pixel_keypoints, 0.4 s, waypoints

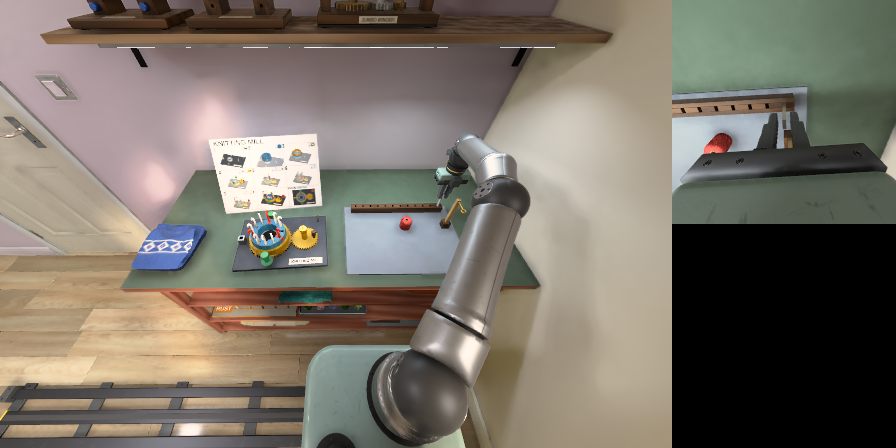R 435 -118 914, 0 64 76, 100 -3 2, 17. Base. Head 0 50. Camera 724, 0 -64 -77

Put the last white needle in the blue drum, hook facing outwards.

R617419499602456499607455499
